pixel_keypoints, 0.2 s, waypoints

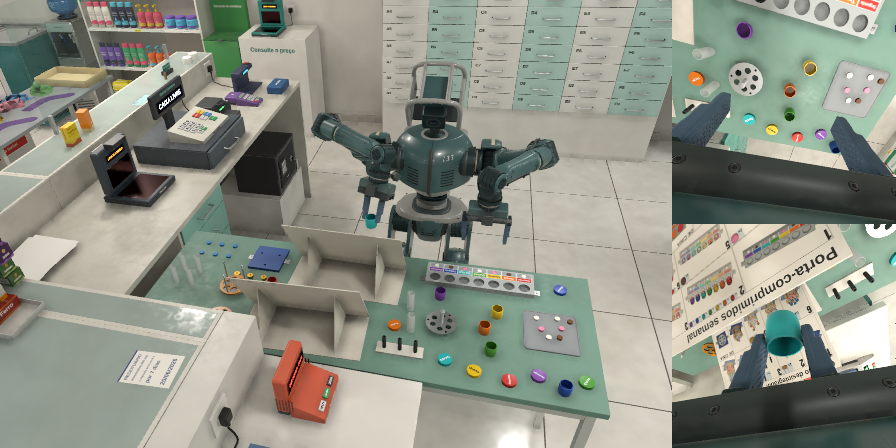R 115 -23 1685, -15 94 32, 83 30 -48, 37. L 452 41 1588, 6 80 60, 97 10 -23, 110. Base. Camera 1335, -6 -80 -60

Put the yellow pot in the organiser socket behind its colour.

R549438511537488508550494512 L652483510663532514633529506
